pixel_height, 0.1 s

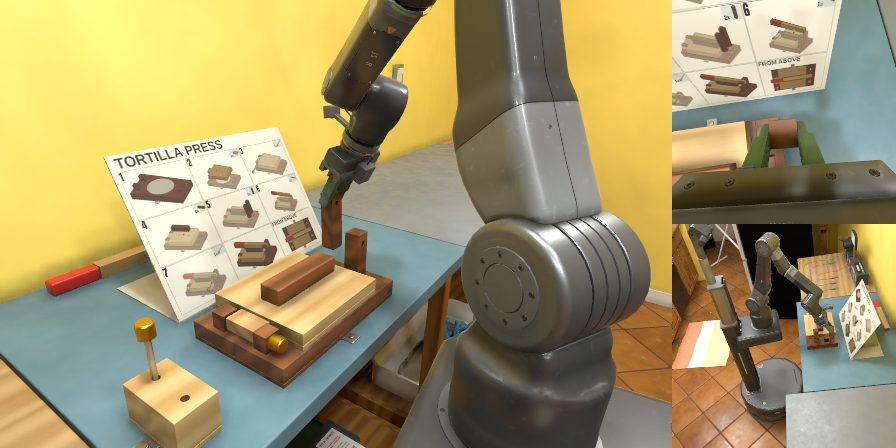R -4 265 809, -36 87 33, 63 -3 77, 29. Base. Camera 429, 1 37 93, 100 -2 0

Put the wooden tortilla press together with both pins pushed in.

R329205161498494503471 B500500500
